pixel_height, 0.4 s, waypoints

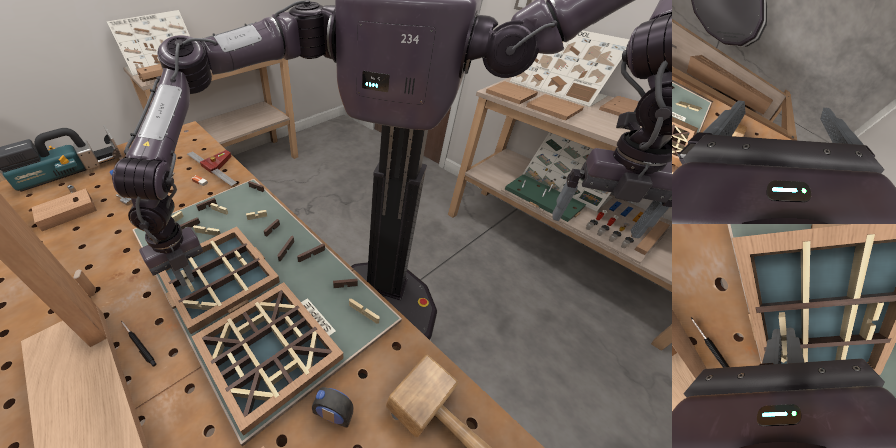R -366 641 510, 0 100 0, 79 0 62, 7. L 442 411 441, 0 100 0, 92 0 -38, 110. Base. Camera 702, -1 68 73, 100 2 0

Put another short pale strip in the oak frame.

R185277060500500500493 L596220291500500500500 B500500500
